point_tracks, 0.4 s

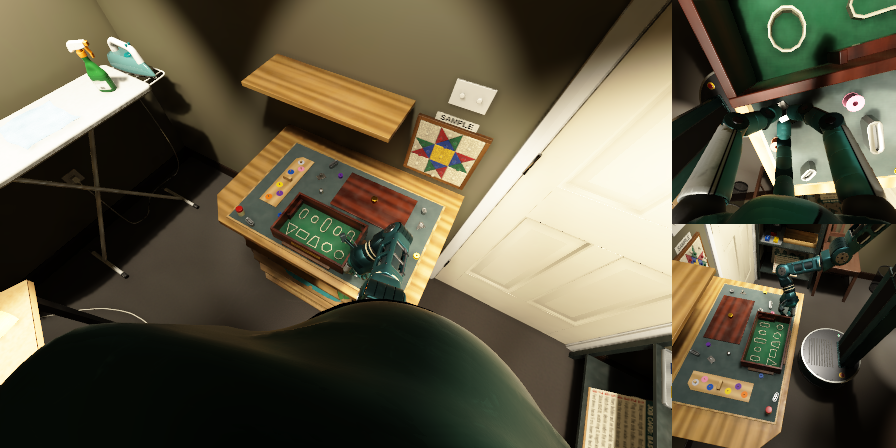R 71 159 938, -11 49 87, 96 -16 22, 9, tips 0 -12 154, 11 7 154, -11 6 154. Base. Camera 918, 0 -52 -86
0: (363.4, 256.7, 0.834)
1: (352.1, 271.2, 0.935)
2: (360.2, 269.5, 0.941)
3: (0.000, -0.012, 0.154)
4: (0.011, 0.007, 0.154)
5: (-0.011, 0.006, 0.154)
base: (0.000, 0.000, 0.000)

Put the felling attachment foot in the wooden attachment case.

0: (363.5, 255.9, 0.830)
1: (353.4, 270.3, 0.932)
2: (359.0, 269.2, 0.936)
3: (0.000, -0.005, 0.149)
4: (0.003, 0.002, 0.148)
5: (-0.002, 0.001, 0.147)
